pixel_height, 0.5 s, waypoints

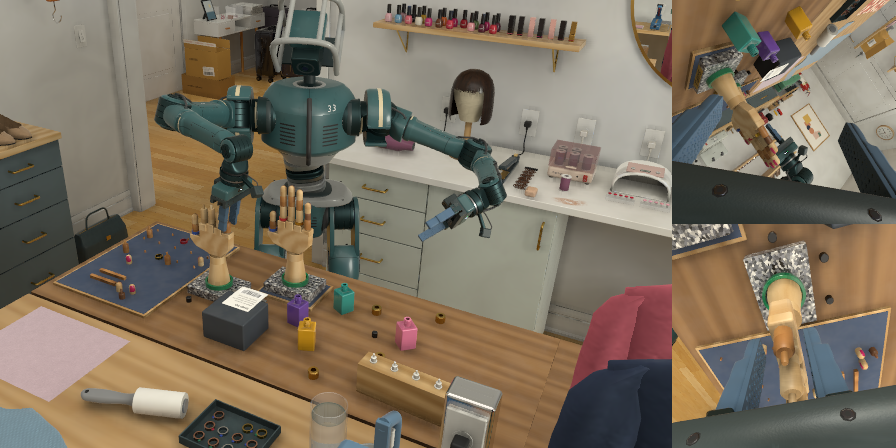R -250 741 1477, -16 98 8, -45 0 -89, 34. L 259 748 1481, -84 38 -40, 3 -70 -72, 100. Base. Camera 960, 1 45 89, 100 -3 0

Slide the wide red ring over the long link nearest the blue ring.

R216192279499527499500 L427229212 B500500500
